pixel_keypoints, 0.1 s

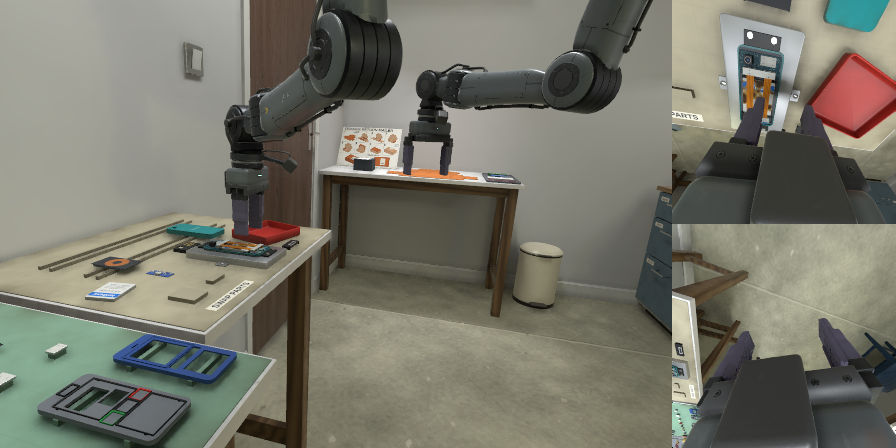R 234 -140 1042, -4 97 24, 97 -2 26, 94. L -184 4 842, -4 97 24, 27 -22 94, 53. Base. Camera 268, 4 -97 -24

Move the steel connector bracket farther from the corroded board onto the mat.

R593348500 L392416478402498479384509478 B500500500
